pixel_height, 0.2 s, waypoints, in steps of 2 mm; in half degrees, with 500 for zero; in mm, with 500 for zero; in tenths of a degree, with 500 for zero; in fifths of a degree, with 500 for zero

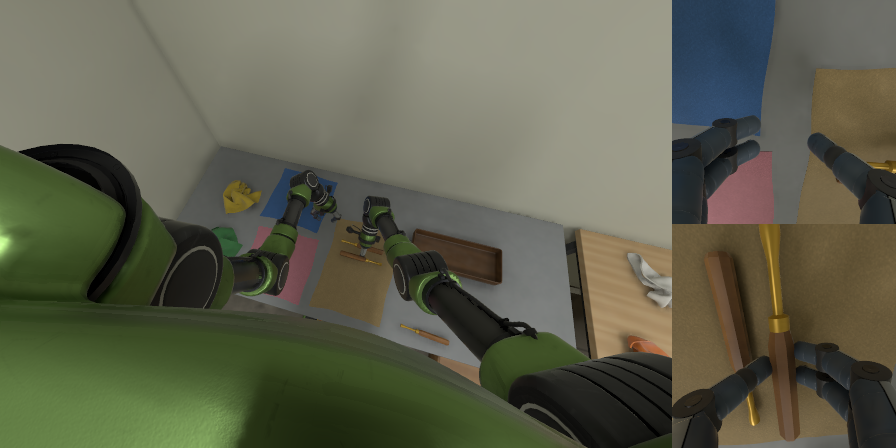R 119 974 335, 0 100 0, 30 0 95, 15, tips 0 -17 145, 12 15 146, -12 15 146. L -41 924 444, 0 100 0, 95 0 -30, 39, tips 0 29 146, 12 -28 147, -12 -27 146. Base. Head 18 66. Camera 1816, 0 91 41, 100 0 0

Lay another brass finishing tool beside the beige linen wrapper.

R363246416500499500486t500514495i500488495m500488495 L325218441500501500499t500501500i500500500m500500500 B501500500
